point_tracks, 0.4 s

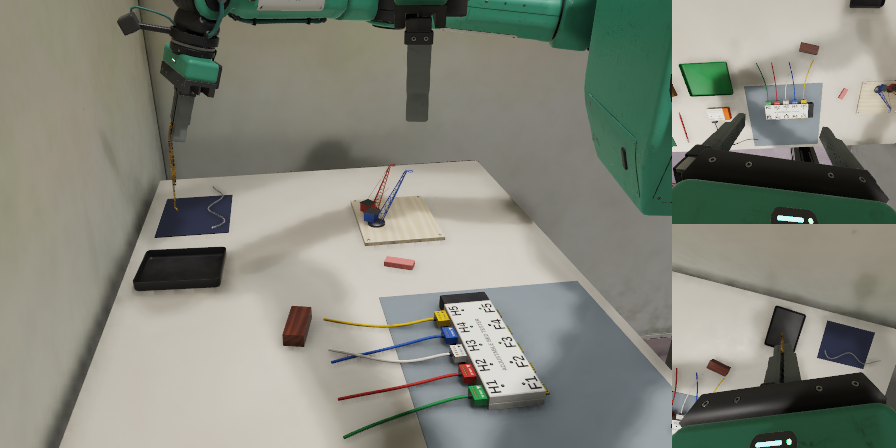R -240 -139 918, -26 90 36, -51 -44 74, 3. L 84 -137 631, 2 89 45, 11 -45 89, 110. Base. Camera 528, -2 -89 -45
0: (190.6, 52.6, 0.875)
1: (179.2, 133.8, 0.909)
2: (174.6, 129.0, 0.926)
10: (420.1, -32.7, 0.577)
11: (415.1, 77.2, 0.688)
12: (416.2, 109.2, 0.573)
base: (0.000, 0.000, 0.000)

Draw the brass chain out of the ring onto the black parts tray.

0: (191.0, 98.6, 0.911)
1: (174.5, 174.3, 0.942)
2: (170.1, 167.7, 0.961)
10: (420.3, -32.8, 0.577)
11: (415.3, 77.1, 0.689)
12: (416.3, 109.0, 0.573)
